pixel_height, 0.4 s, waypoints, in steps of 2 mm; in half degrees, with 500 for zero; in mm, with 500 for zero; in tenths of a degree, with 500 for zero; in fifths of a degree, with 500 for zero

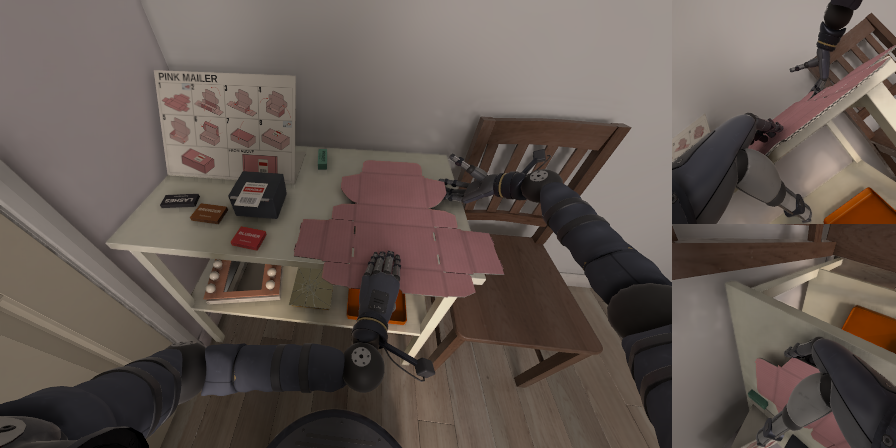R 314 434 608, -81 -12 58, 9 95 31, 96, tips 15 -12 123, 21 106 124, 4 107 125, -13 107 122, -28 105 102. L 124 542 319, 22 70 68, -22 71 -67, 96, tips 15 12 123, 21 -107 124, 4 -108 125, -13 -107 122, -28 -104 102. Base. Head 6 47. Camera 1272, 0 73 68, 100 0 0

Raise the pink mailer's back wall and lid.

R447170428521486519500t500500500i500500500m499499500r500500500l500500500 L386284357500500500498t500500500i499502501m501503502 B500500500 E500500
